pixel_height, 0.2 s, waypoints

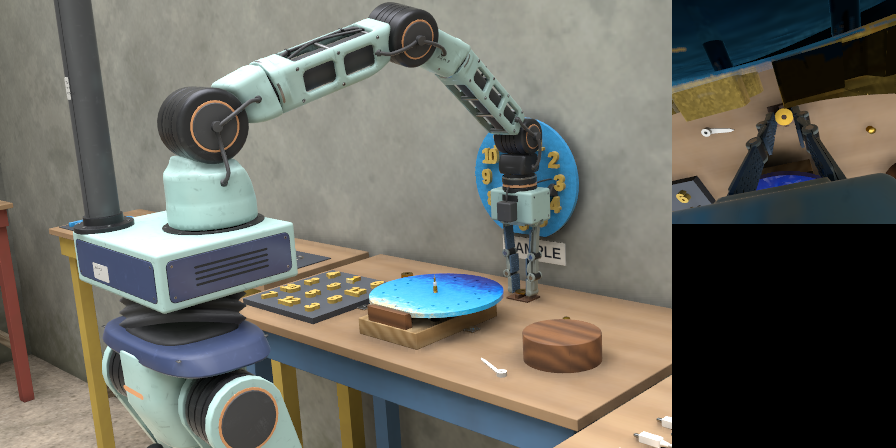R 315 503 1644, -1 100 0, 67 0 -75, 29. Base. Camera 535, -2 21 98, 100 8 0

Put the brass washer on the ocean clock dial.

R521271053500500500492 B500500500
